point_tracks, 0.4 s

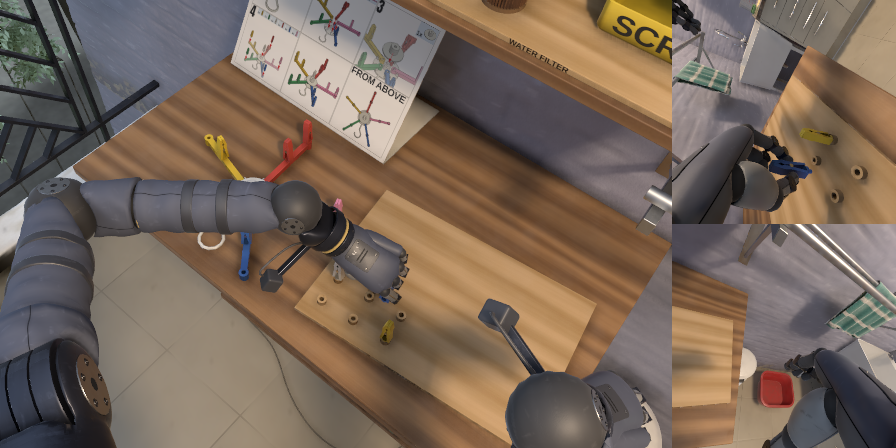R 250 215 682, -4 56 83, 91 -31 26, 96, tips 15 -12 123, 21 106 124, 4 106 125, -13 107 122, -28 104 102. L 75 92 984, 29 25 92, -78 -50 38, 0, tips 22 -44 122, 23 -72 128, 5 -37 72, -10 -40 66, -21 -39 60. Camera 957, 4 -56 -83
0: (611.1, 383.3, 0.583)
1: (521.0, 442.9, 0.667)
2: (608.9, 400.8, 0.697)
3: (0.015, -0.012, 0.123)
4: (0.021, 0.106, 0.124)
5: (0.004, 0.106, 0.125)
6: (-0.013, 0.107, 0.122)
7: (-0.028, 0.104, 0.102)
10: (363.7, 267.5, 0.873)
11: (377.6, 278.6, 0.988)
12: (387.9, 285.5, 0.980)
13: (0.022, -0.044, 0.122)
14: (0.023, -0.072, 0.128)
15: (0.005, -0.037, 0.072)
16: (-0.010, -0.040, 0.066)
17: (-0.021, -0.039, 0.060)

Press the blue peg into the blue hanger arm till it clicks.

0: (610.1, 382.9, 0.582)
1: (520.2, 442.6, 0.667)
2: (608.2, 400.4, 0.697)
10: (326.9, 244.1, 0.864)
11: (349.6, 261.9, 0.975)
12: (358.4, 270.1, 0.966)
13: (0.022, -0.047, 0.121)
14: (0.023, -0.069, 0.127)
16: (-0.010, -0.039, 0.066)
